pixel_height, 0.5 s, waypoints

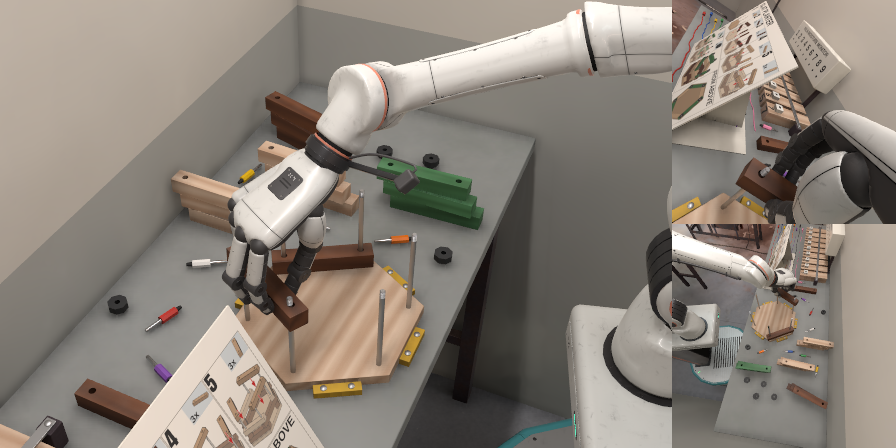R -81 816 805, -10 99 -4, -81 -10 -58, 23, tips 22 44 177, 34 89 178, 10 89 178, -14 61 80, -31 60 72. Base. Camera 969, 0 65 76, 100 0 0

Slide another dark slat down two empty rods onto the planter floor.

R277330070501500496485t505539485i497481493m498481492r500500500l501500500 B500500500
